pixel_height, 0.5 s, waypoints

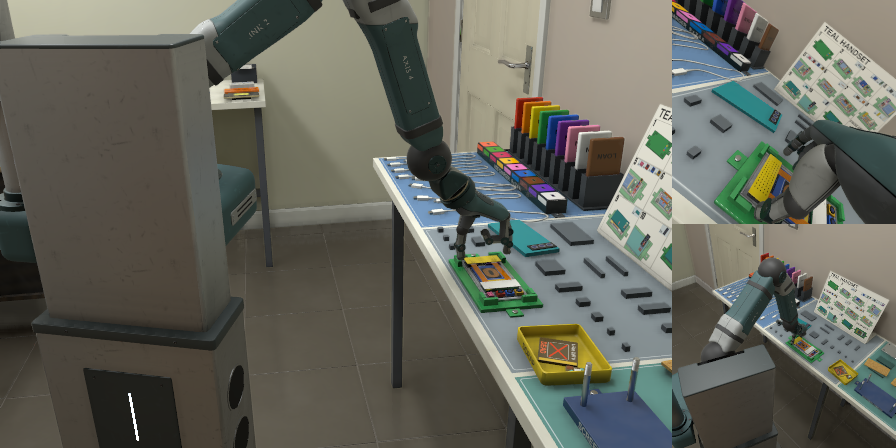R 264 530 1125, 2 99 11, 99 -4 13, 49, tips 15 3 124, 15 91 125, 6 44 74. Base. Camera 573, -1 38 92, 100 3 0

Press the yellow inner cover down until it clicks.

R482250040499497503480t500512500i500485500m500500499 B499500500
